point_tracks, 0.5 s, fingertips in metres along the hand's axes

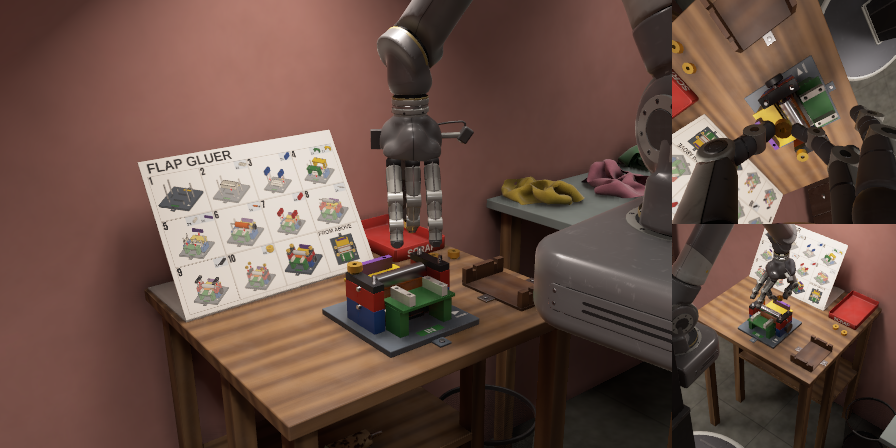R 127 -12 1188, 4 95 32, -2 32 -95, 19, tips 0 -23 175, 30 95 176, 0 19 177, -30 101 174. Base. Camera 547, -4 -95 -32
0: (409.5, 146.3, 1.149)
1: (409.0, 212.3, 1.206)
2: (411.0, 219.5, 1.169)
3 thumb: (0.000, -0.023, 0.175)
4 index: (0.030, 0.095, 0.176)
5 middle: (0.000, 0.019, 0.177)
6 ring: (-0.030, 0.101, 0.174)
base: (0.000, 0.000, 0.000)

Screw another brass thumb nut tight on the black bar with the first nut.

0: (371.1, 176.6, 1.077)
1: (369.6, 247.5, 1.125)
2: (376.9, 252.0, 1.104)
3 thumb: (0.000, -0.013, 0.172)
5 middle: (0.000, 0.004, 0.171)
6 ring: (-0.030, 0.100, 0.174)
